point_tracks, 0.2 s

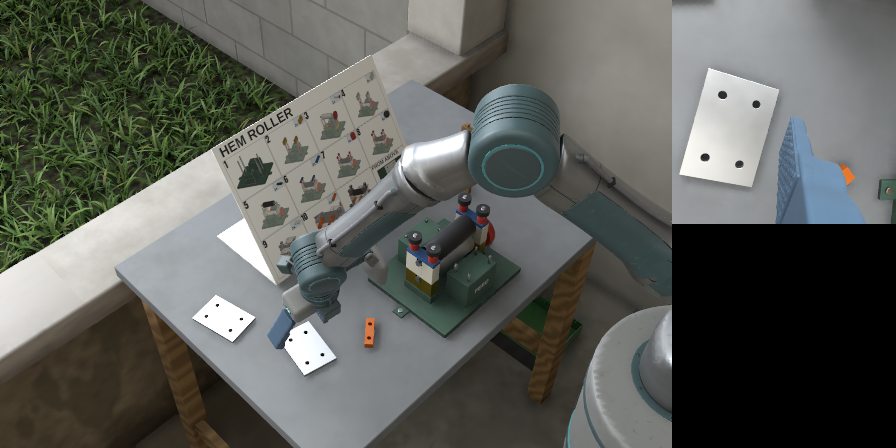R -30 163 1415, -2 43 90, 84 -49 25, 80. Base. Camera 1189, -3 -70 -72
0: (317.9, 290.1, 1.307)
1: (294.5, 328.1, 1.402)
2: (341.4, 299.2, 1.427)
base: (0.000, 0.000, 0.000)

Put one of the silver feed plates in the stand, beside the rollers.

0: (318.4, 297.2, 1.317)
1: (295.2, 334.4, 1.413)
2: (341.7, 305.6, 1.438)
